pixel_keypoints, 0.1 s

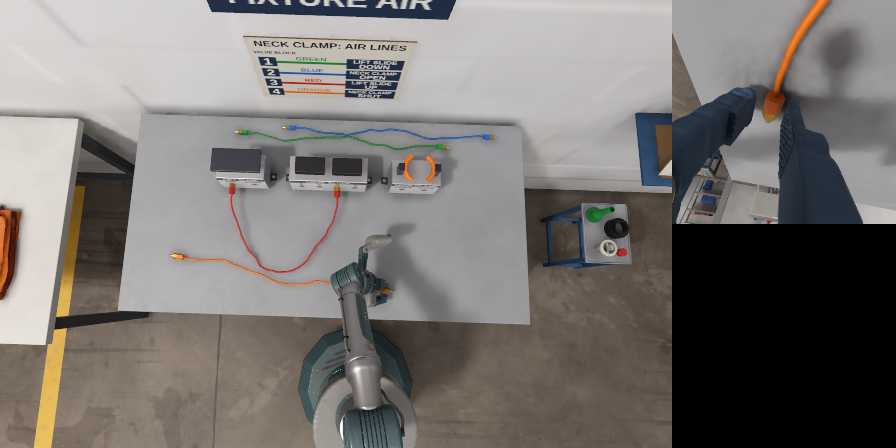R 145 194 1268, 45 19 87, 10 -98 17, 28. Base. Camera 1310, 0 -17 -99

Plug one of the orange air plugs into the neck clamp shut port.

R532589507546603506547580506 B500500500
